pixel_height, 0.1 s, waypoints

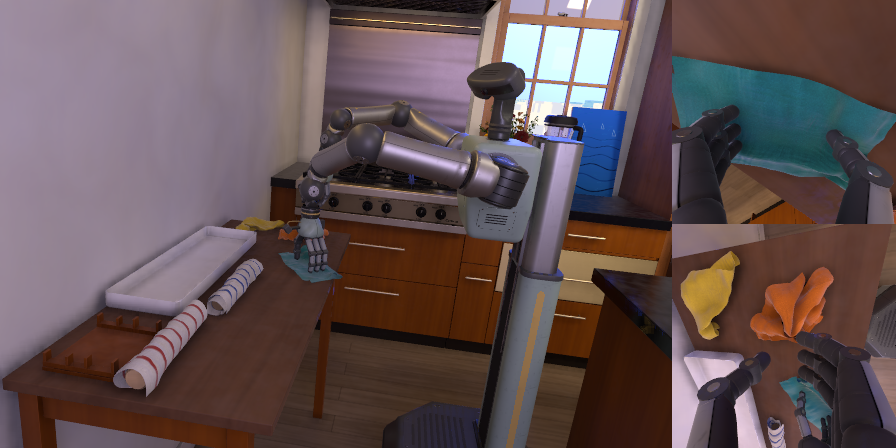R -57 393 1714, -23 97 3, 96 23 -14, 31, tips 0 -25 145, 23 23 146, 0 23 147, -23 23 146. L -48 527 1448, 0 100 0, -58 0 82, 99, tips 0 59 145, 23 -58 146, 0 -58 147, -23 -58 147. Base. Camera 545, 2 27 96, 100 -8 0

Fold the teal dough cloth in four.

R310200152500500500499t500500500i500500500m500500500r500501500 L306261017501476500501t500500500i500500501m500500500r500500500 B500500500
